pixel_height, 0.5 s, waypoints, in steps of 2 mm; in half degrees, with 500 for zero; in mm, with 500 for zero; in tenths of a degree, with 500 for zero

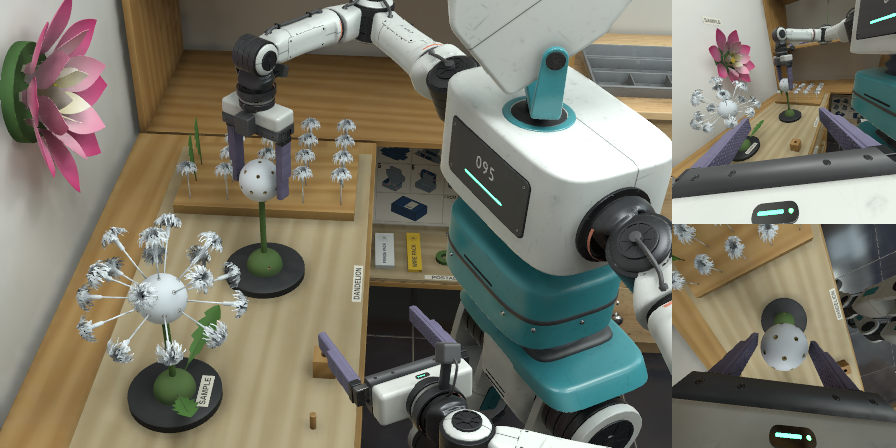R -132 936 1378, 0 100 -1, 81 0 -58, 94. L 57 860 903, -39 17 90, 92 0 40, 128. Base. Camera 1924, 1 60 80, 100 -1 0

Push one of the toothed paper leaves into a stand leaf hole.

R264128538501496502497 L371329532500500500500 B500500500
